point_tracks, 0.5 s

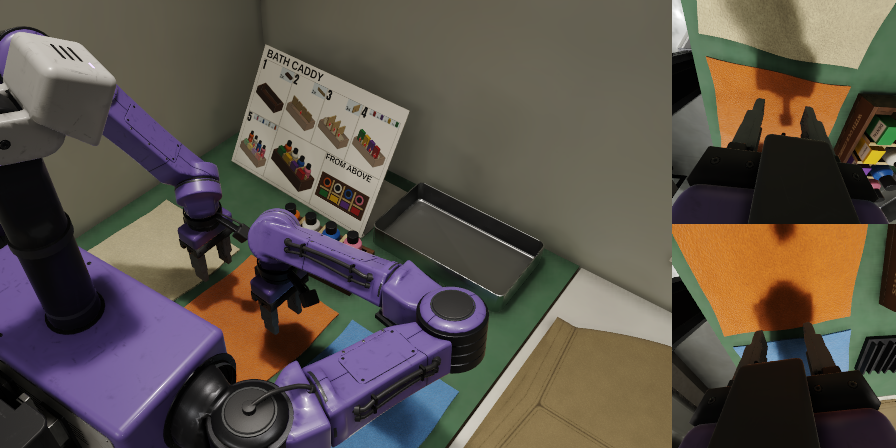R -97 167 1208, 1 71 70, 65 -54 54, 50. L -241 80 1298, 0 71 70, 64 -54 54, 50. Base. Camera 1062, 0 -71 -70
0: (277.8, 271.0, 1.124)
1: (268.8, 326.4, 1.189)
2: (295.2, 303.1, 1.227)
10: (203.6, 220.0, 1.213)
11: (225.5, 253.6, 1.317)
12: (199.1, 274.0, 1.279)
base: (0.000, 0.000, 0.000)

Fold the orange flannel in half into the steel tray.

0: (279.8, 296.5, 1.169)
1: (270.8, 348.5, 1.234)
2: (296.4, 325.5, 1.272)
10: (207.8, 244.6, 1.258)
11: (228.5, 275.4, 1.362)
12: (202.9, 295.5, 1.324)
